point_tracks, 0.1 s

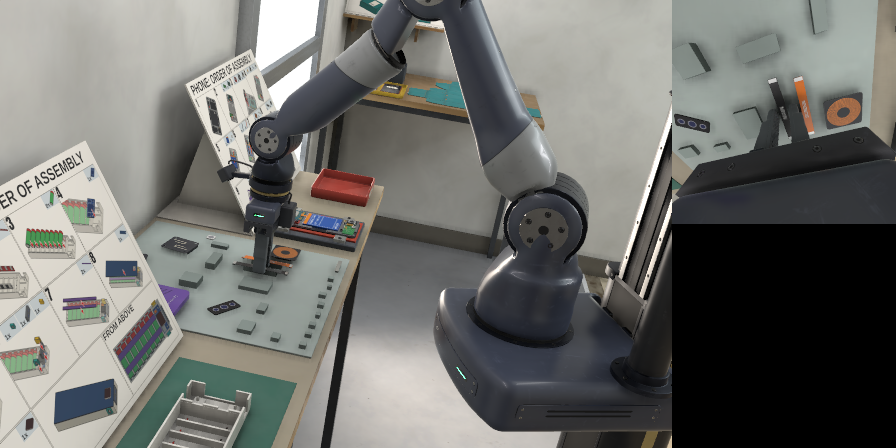R -125 64 1267, -14 91 38, 17 -36 92, 17. Base. Camera 584, 14 -91 -39
0: (268.2, 195.1, 1.221)
1: (257.7, 265.7, 1.250)
2: (263.6, 256.7, 1.284)
base: (0.000, 0.000, 0.000)

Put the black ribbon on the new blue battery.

0: (267.7, 195.0, 1.221)
1: (257.5, 265.3, 1.251)
2: (262.9, 257.0, 1.283)
